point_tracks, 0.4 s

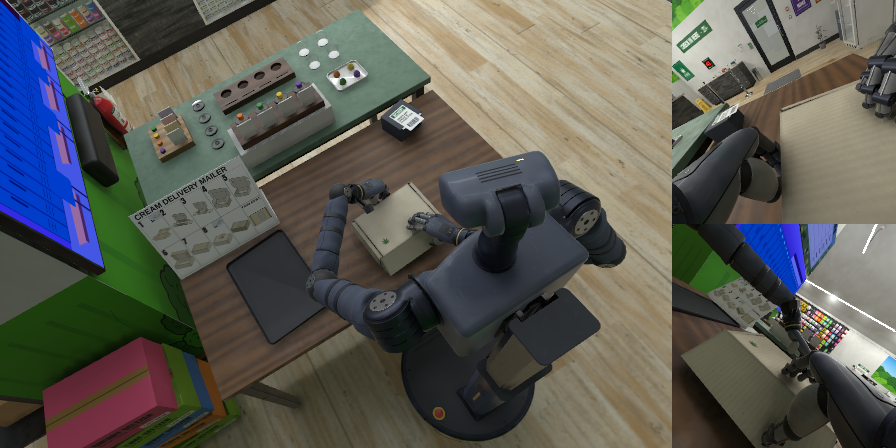R 280 34 1352, -32 14 94, -77 -62 -17, 82, tips 13 -2 125, 21 93 127, 4 97 126, -12 97 122, -28 97 106. L 169 -76 1459, 40 45 80, -65 75 -10, 3, tips 14 -37 124, 21 -56 126, 4 -56 126, -12 -57 122, -28 -58 109. Base. Camera 2111, -19 -47 -86
0: (440.5, 229.0, 1.240)
1: (431.5, 242.9, 1.361)
2: (408.6, 223.9, 1.344)
3: (0.013, -0.002, 0.125)
4: (0.021, 0.093, 0.127)
5: (0.004, 0.097, 0.126)
6: (-0.012, 0.097, 0.122)
7: (-0.028, 0.097, 0.106)
10: (371.5, 183.5, 1.363)
11: (380.5, 203.9, 1.458)
12: (384.8, 199.0, 1.460)
13: (0.014, -0.037, 0.124)
14: (0.021, -0.056, 0.126)
15: (0.004, -0.056, 0.126)
16: (-0.012, -0.057, 0.122)
17: (-0.028, -0.058, 0.109)
base: (0.000, 0.000, 0.000)

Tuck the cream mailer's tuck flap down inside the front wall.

0: (438.6, 230.9, 1.259)
1: (422.1, 238.8, 1.379)
2: (407.7, 225.1, 1.357)
3: (0.016, 0.020, 0.125)
4: (0.021, 0.086, 0.127)
5: (0.004, 0.092, 0.126)
6: (-0.012, 0.093, 0.122)
7: (-0.028, 0.095, 0.107)
10: (372.0, 184.0, 1.364)
11: (381.2, 204.4, 1.458)
12: (385.2, 199.7, 1.460)
13: (0.015, -0.038, 0.124)
14: (0.021, -0.056, 0.125)
15: (0.004, -0.056, 0.125)
17: (-0.027, -0.059, 0.109)
